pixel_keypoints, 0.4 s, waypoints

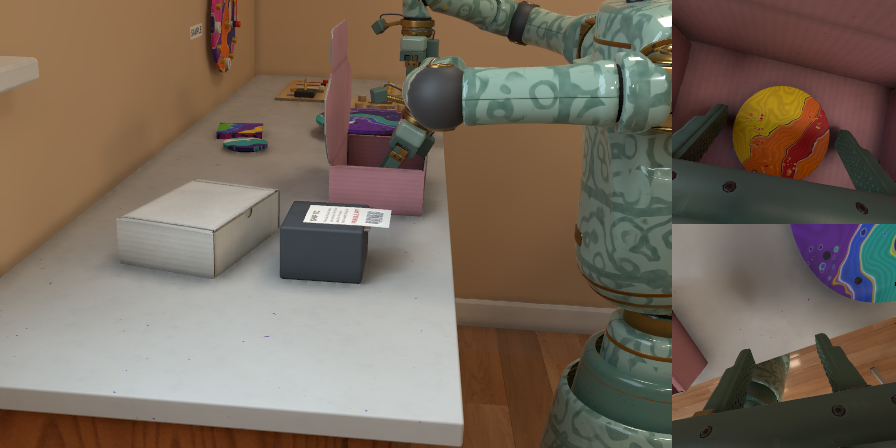R 161 -270 1750, -2 95 31, 25 -30 92, 63. L 80 -79 1510, -50 81 32, 13 -30 94, 110. Base. Camera 1285, 3 -95 -32

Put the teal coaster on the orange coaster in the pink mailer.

R541216540527305536551295544 L581289470549367469544389473 B500500500
